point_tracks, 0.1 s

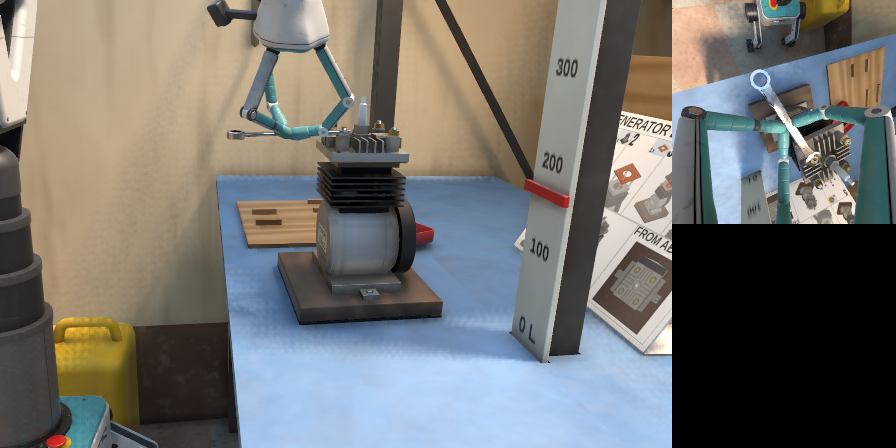R -61 -93 790, -7 80 59, 55 -46 69, 6, tips 0 -4 166, 15 9 168, -6 3 167. Camera 1121, 5 -96 -29
0: (289.5, 60.7, 0.719)
1: (280.9, 154.4, 0.781)
2: (293.1, 146.8, 0.799)
3: (0.000, -0.004, 0.166)
4: (0.015, 0.009, 0.168)
5: (-0.006, 0.003, 0.167)

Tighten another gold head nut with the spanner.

0: (283.1, 59.6, 0.726)
1: (278.6, 151.7, 0.791)
2: (289.1, 146.0, 0.804)
3: (0.000, 0.000, 0.164)
4: (0.007, 0.004, 0.164)
5: (0.001, -0.001, 0.163)
